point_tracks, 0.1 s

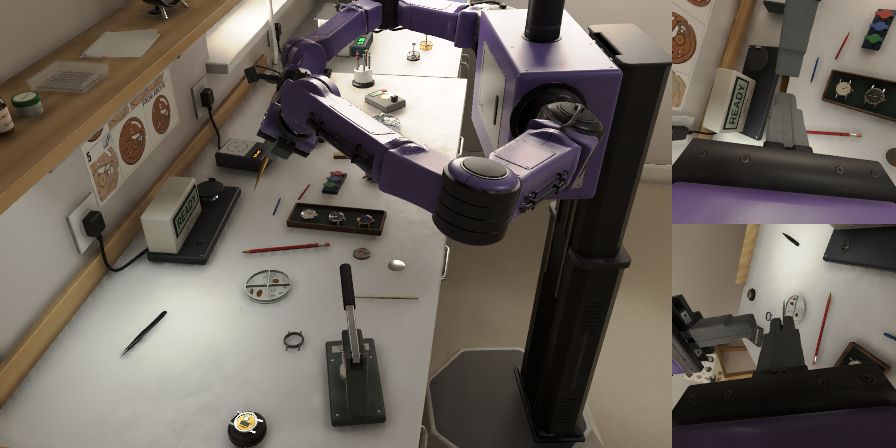R -124 -153 1226, -28 89 -36, -37 25 90, 2. L -115 -136 1168, -37 25 90, 89 39 26, 0. Base. Camera 1674, -4 -81 -58
0: (289.8, 93.3, 1.270)
1: (272.4, 141.9, 1.217)
2: (269.3, 145.9, 1.236)
10: (292.9, 124.1, 1.061)
11: (277.8, 151.7, 1.171)
12: (267.9, 147.2, 1.166)
base: (0.000, 0.000, 0.000)

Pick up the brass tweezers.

0: (285.9, 91.0, 1.288)
1: (271.4, 139.7, 1.236)
2: (267.7, 143.1, 1.253)
10: (293.0, 125.9, 1.084)
11: (272.9, 154.9, 1.189)
12: (263.4, 150.0, 1.183)
